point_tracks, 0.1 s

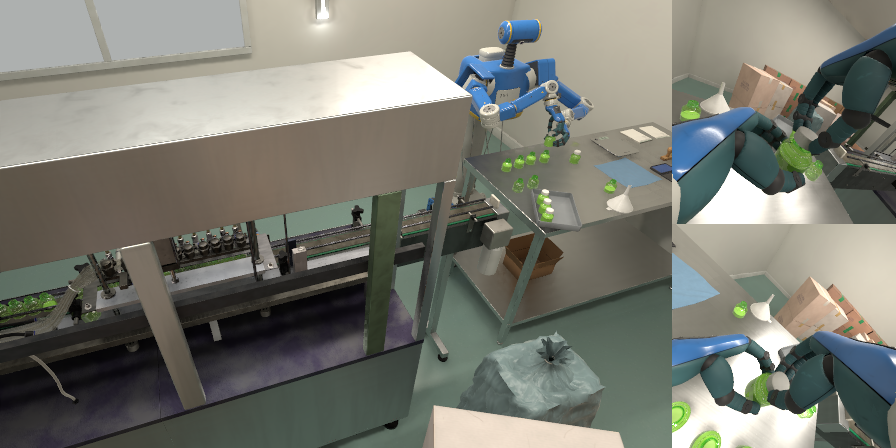R 1117 -472 2324, 0 77 64, 33 61 -73, 25, tips 13 26 124, 21 65 125, 4 66 124. L 1123 -434 2355, -85 52 -10, -43 -56 71, 42, tips 15 -16 124, 21 -73 125, 5 -73 125. Base. Camera 2236, 0 -77 -63
0: (559.5, 109.7, 2.247)
1: (549.2, 129.4, 2.340)
2: (555.0, 133.3, 2.307)
3: (0.013, 0.026, 0.124)
4: (0.021, 0.065, 0.125)
5: (0.004, 0.066, 0.124)
10: (568.6, 128.2, 2.367)
11: (545.7, 137.1, 2.377)
12: (554.9, 142.3, 2.333)
13: (0.015, -0.016, 0.124)
14: (0.021, -0.073, 0.125)
15: (0.005, -0.073, 0.125)
base: (0.000, 0.000, 0.000)

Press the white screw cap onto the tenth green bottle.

0: (559.9, 109.9, 2.245)
1: (551.5, 130.0, 2.335)
2: (553.1, 132.9, 2.312)
3: (0.017, 0.049, 0.117)
4: (0.020, 0.050, 0.121)
5: (0.005, 0.058, 0.122)
10: (568.7, 128.0, 2.366)
11: (547.0, 137.6, 2.371)
12: (553.9, 141.5, 2.338)
13: (0.019, -0.048, 0.116)
14: (0.020, -0.049, 0.119)
15: (0.004, -0.066, 0.122)
